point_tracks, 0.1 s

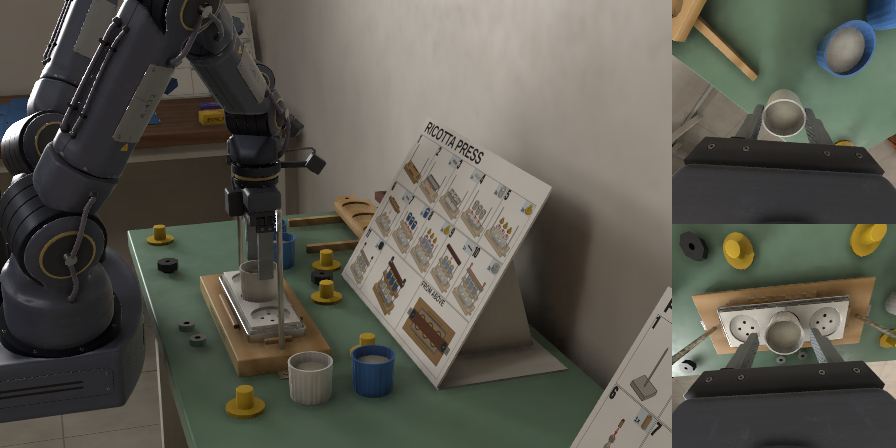R -112 55 1520, 1 95 32, 28 30 -91, 74. L -149 -50 1940, 0 95 32, -55 27 -79, 57. Base. Camera 645, 0 -95 -32
0: (255.9, 181.9, 1.482)
1: (252.1, 249.8, 1.563)
2: (265.7, 271.2, 1.477)
10: (253.8, 134.2, 1.901)
11: (242.9, 201.6, 1.910)
12: (268.1, 191.3, 1.970)
base: (0.000, 0.000, 0.000)

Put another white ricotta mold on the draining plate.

0: (265.8, 172.3, 1.480)
1: (261.2, 240.9, 1.561)
2: (275.8, 261.7, 1.475)
10: (260.2, 113.4, 1.874)
11: (250.2, 181.5, 1.885)
12: (273.7, 172.4, 1.941)
